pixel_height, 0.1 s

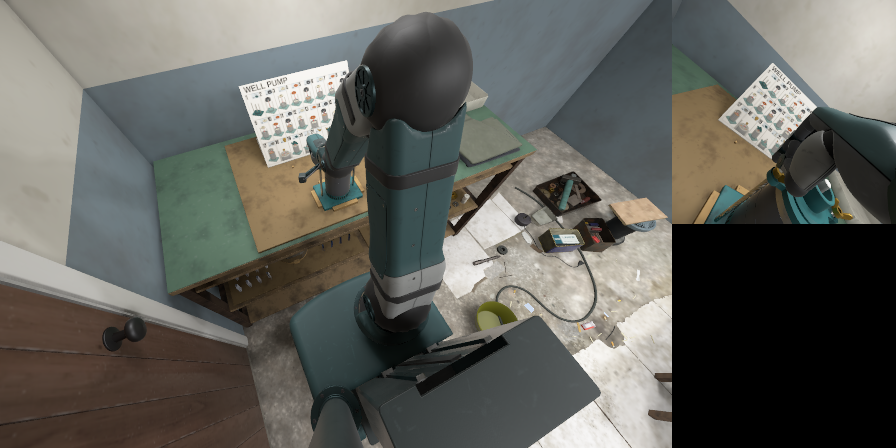R -66 585 580, -11 94 32, -30 -34 89, 0, tips 21 44 80, 18 45 123, 6 44 74. Base. Head -24 60. Camera 797, 0 86 50, 100 0 0

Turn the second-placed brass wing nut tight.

R318156213500504500500t500500500i499503501m500500500 B500500500
